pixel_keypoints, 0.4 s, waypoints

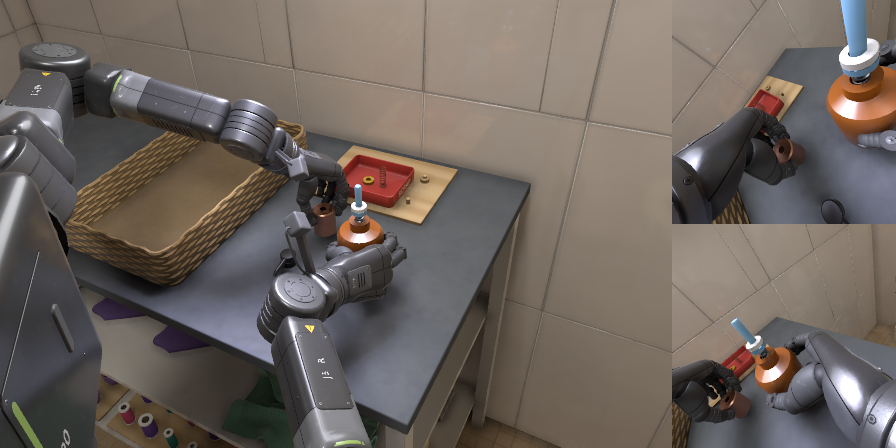R 38 33 879, -5 -24 97, 99 -11 2, 64, tips 16 8 124, 24 87 125, 6 88 125, -10 43 56, -22 42 51. L -19 -19 980, 7 78 62, -82 40 -41, 33, tips 15 -22 124, 21 -70 125, 4 -71 125, -12 -65 122, -27 -67 109. Base. Camera 1472, -7 -78 -63

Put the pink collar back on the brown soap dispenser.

R531568501502534501545527501t502549486i497475496m499474494r500500500l501499500 L478315433477423437490407440t502478494i500513497m500509497r500502500l500502500 B500500500
